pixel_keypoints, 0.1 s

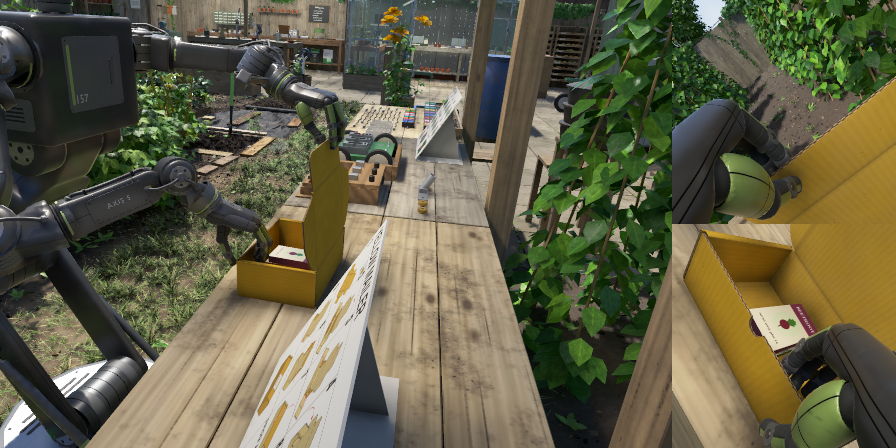R -184 67 1034, 5 91 41, 93 -19 30, 34, tips 15 22 124, 21 72 125, 4 71 125, -12 72 122, -28 74 109. L -13 -162 1027, 33 92 20, -86 21 46, 0, tips 15 -40 124, 20 -53 126, 4 -52 124, -12 -50 122, -28 -50 110. Base. Camera 514, 5 -93 -37

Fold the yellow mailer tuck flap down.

R401465500397552501421545499t500500499i500500500m500500500r500500500l500500500 L460302514484386505492380505t502481492i500512495m501503498r501504498l501501499 B500500500
